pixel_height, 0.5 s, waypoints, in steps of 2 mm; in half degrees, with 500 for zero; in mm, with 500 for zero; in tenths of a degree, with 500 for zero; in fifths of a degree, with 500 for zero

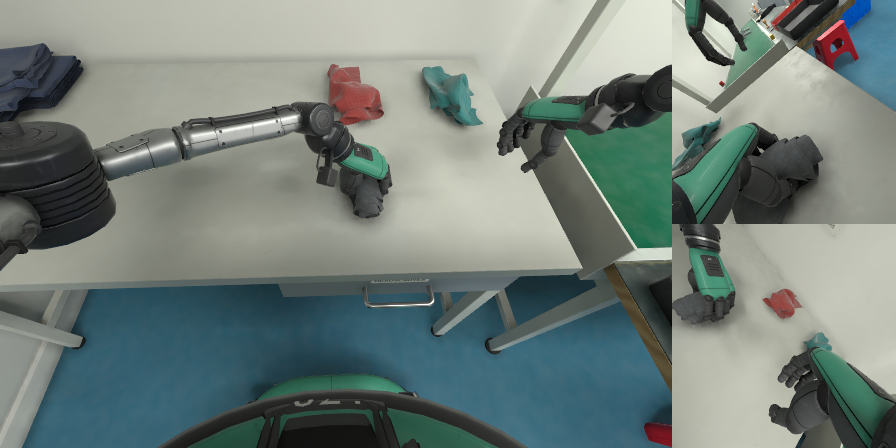R 325 390 394, 0 100 -1, -48 1 88, 33, tips 15 23 124, 21 70 126, 4 71 125, -13 71 122, -28 73 109. L 65 508 392, 0 100 0, -100 0 -10, 22, tips 15 -28 125, 20 -64 125, 4 -65 125, -12 -60 122, -28 -62 109. Base. Head -3 52. Camera 1307, 0 84 54, 100 -1 0

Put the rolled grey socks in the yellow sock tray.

R516155458500500500499t500500500i500501500m500501500r500499500l500500500 L364196400500500500498t500499500i501501500m500500500r500502499l500501500 B500500500 E500500
